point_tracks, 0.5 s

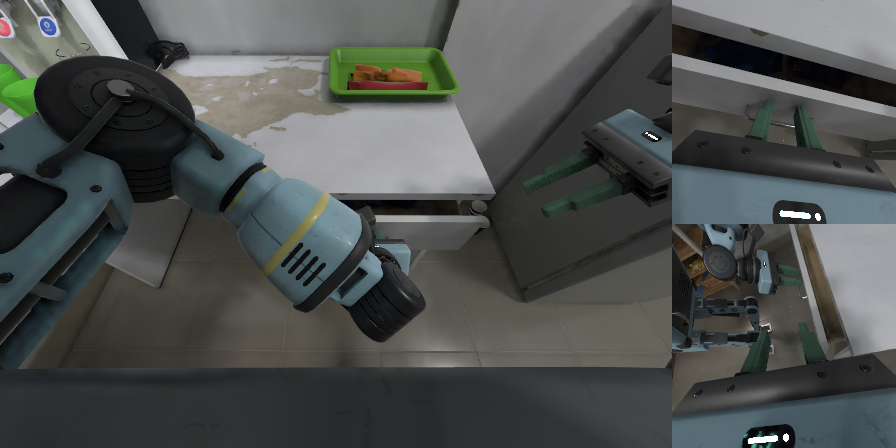R 290 -39 335, -74 44 51, 1 -75 66, 40. L 60 22 486, 0 -35 94, 100 0 0, 30. Base. Head 0 57. Camera 495, 0 -54 -84
0: (665.8, 142.8, 0.274)
1: (555.0, 210.3, 0.315)
2: (530.7, 181.2, 0.355)
10: (373.3, 263.5, 0.374)
11: (376.8, 233.6, 0.486)
12: (352.1, 233.7, 0.486)
base: (0.000, 0.000, 0.000)
head: (-0.002, 1.001)

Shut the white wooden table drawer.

0: (665.5, 142.7, 0.275)
1: (554.8, 210.2, 0.316)
2: (530.6, 181.2, 0.355)
10: (370.2, 244.5, 0.410)
11: (374.3, 213.9, 0.516)
12: (351.1, 214.0, 0.516)
head: (-0.004, 0.999)
